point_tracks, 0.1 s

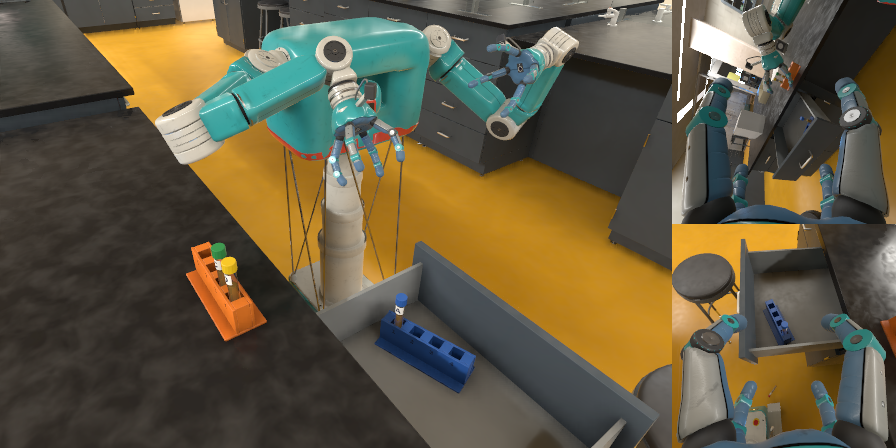R 61 -101 785, 32 94 -11, -87 33 37, 100, tips 0 -57 123, 57 0 123, 0 56 123, -56 0 123. L 356 -311 952, -78 50 -36, -51 -20 84, 126, tips 0 73 123, 73 0 123, 0 -73 123, -73 0 123. Camera 1440, 0 -82 -57
0: (347.7, 106.5, 0.798)
1: (399.6, 154.2, 0.763)
2: (340.1, 179.5, 0.808)
3: (0.000, -0.057, 0.123)
4: (0.057, 0.000, 0.123)
5: (0.000, 0.056, 0.123)
6: (-0.056, 0.000, 0.123)
10: (531.6, 60.6, 0.996)
11: (471.7, 83.2, 1.013)
12: (527.1, 78.1, 0.891)
13: (0.000, 0.073, 0.123)
14: (0.073, 0.000, 0.123)
15: (0.000, -0.073, 0.123)
16: (-0.073, 0.000, 0.123)

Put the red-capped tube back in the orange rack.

0: (370.1, 100.4, 0.815)
1: (420.5, 147.7, 0.792)
2: (367.4, 170.6, 0.820)
3: (0.000, -0.054, 0.123)
4: (0.046, 0.000, 0.123)
5: (0.000, 0.044, 0.123)
6: (-0.044, 0.000, 0.123)
10: (531.6, 60.7, 0.996)
11: (471.7, 83.3, 1.013)
12: (527.1, 78.2, 0.891)
